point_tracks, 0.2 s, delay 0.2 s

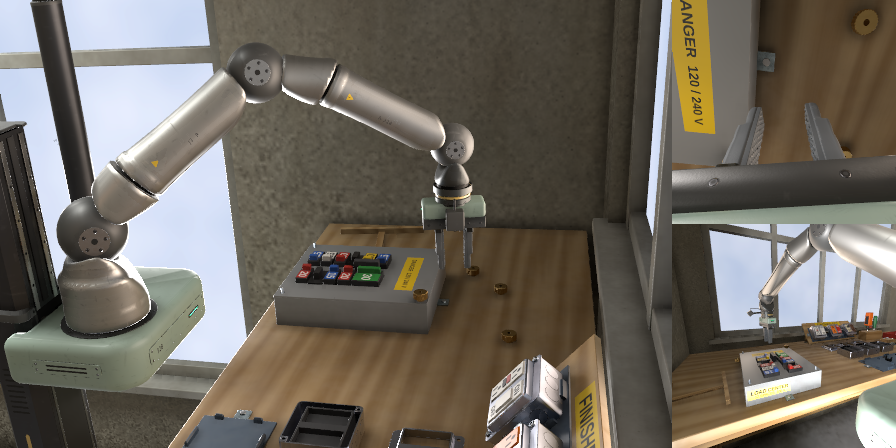R 220 69 1461, 7 93 35, 100 -5 -7, 36. Camera 703, -7 -93 -36
0: (451.9, 199.2, 1.419)
1: (437.9, 260.7, 1.463)
2: (468.5, 259.3, 1.459)

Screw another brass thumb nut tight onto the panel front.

0: (467.6, 194.9, 1.469)
1: (459.0, 258.5, 1.495)
2: (477.6, 249.2, 1.529)
